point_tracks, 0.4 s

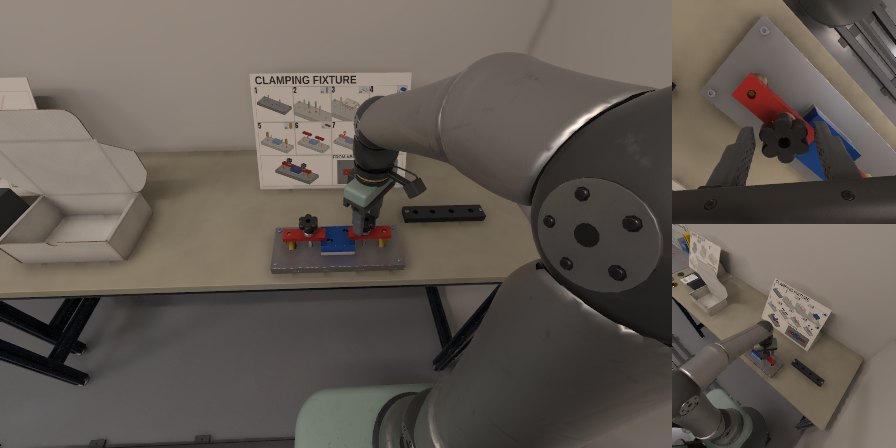R 65 -7 598, 0 66 75, -63 58 -52, 52. Camera 547, 0 -66 -75
0: (371.3, 175.1, 0.508)
1: (374.9, 210.2, 0.616)
2: (355.7, 229.6, 0.579)

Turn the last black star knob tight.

0: (371.9, 170.9, 0.501)
1: (375.4, 207.2, 0.609)
2: (355.8, 226.6, 0.572)
